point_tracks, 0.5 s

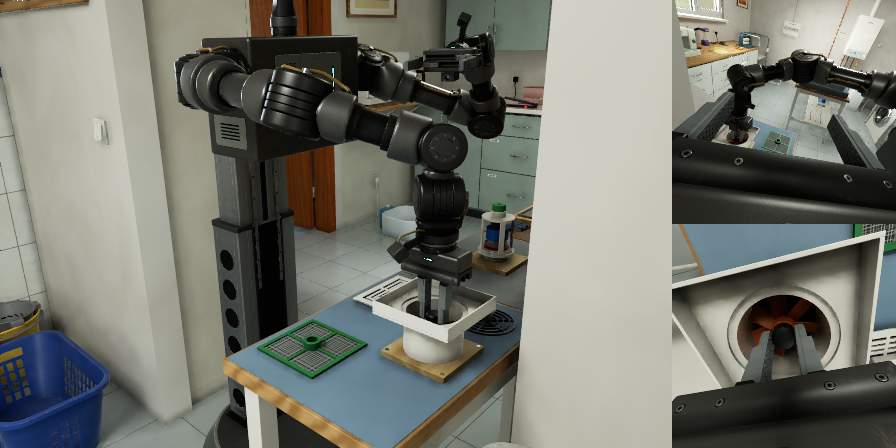R 169 152 964, 2 95 32, -74 -20 64, 26. L 207 -332 1175, -50 35 -79, -86 -13 49, 110. Base. Camera 1389, -2 -95 -32
0: (435.6, 246.5, 0.925)
1: (444.6, 315.8, 0.949)
2: (422.1, 307.7, 0.979)
10: (453.0, 57.7, 1.270)
11: (405.2, 64.8, 1.207)
12: (464.1, 64.2, 1.143)
base: (0.000, 0.000, 0.000)

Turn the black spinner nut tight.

0: (435.7, 246.0, 0.925)
1: (432.6, 314.0, 0.954)
2: (434.0, 308.7, 0.973)
10: (452.9, 57.7, 1.270)
11: (405.1, 64.8, 1.207)
12: (464.0, 64.2, 1.144)
